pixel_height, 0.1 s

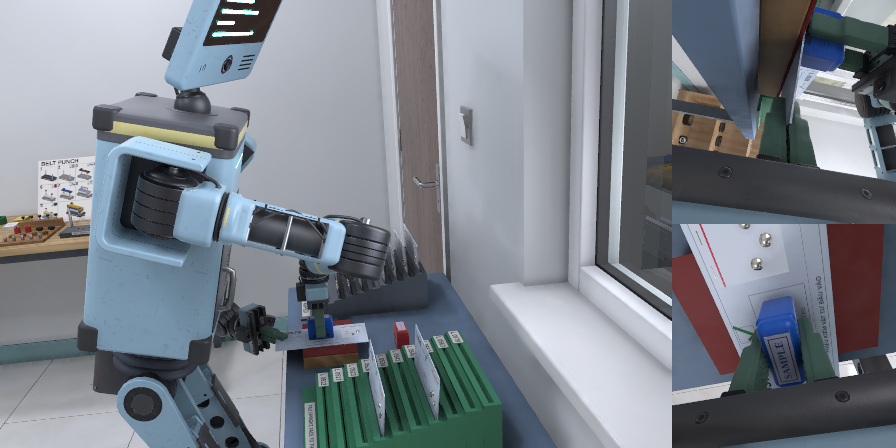R -89 628 1339, 0 100 0, 6 0 -100, 26. L -180 650 1348, 75 0 -67, 0 -100 0, 0. Base. Camera 681, -2 27 96, 100 8 0

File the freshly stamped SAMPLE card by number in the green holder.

R319322069500500500474 L281338031500500500500 B500500500
